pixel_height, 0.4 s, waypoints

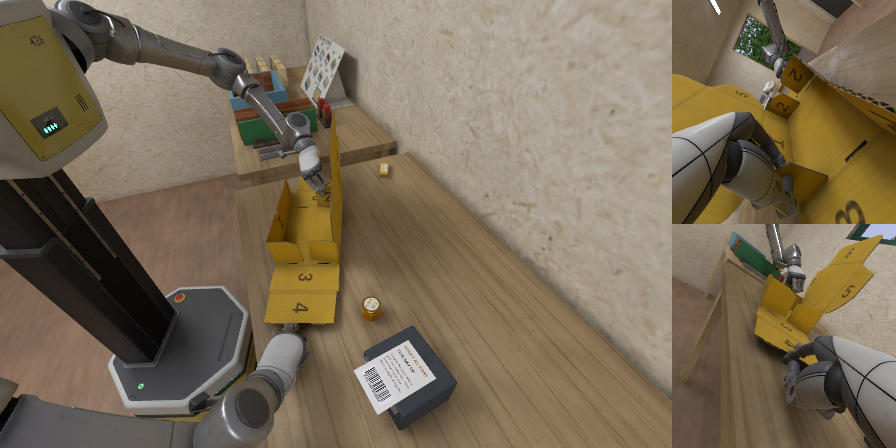R -126 618 275, 7 97 24, 27 -25 93, 0, tips 27 86 102, 31 118 132, 5 44 71, -11 40 63. L -66 562 759, 47 85 -25, -1 29 96, 0, tips 18 -38 121, 21 -52 121, 7 -49 68, -11 -46 60. Base. Camera 614, -4 67 74, 100 6 0

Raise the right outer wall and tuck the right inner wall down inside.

R290351016500500500500t500500500i501499500m500500499r500501500 L324196042499500501500t503476489i504518488m500500500r500501500 B500500500
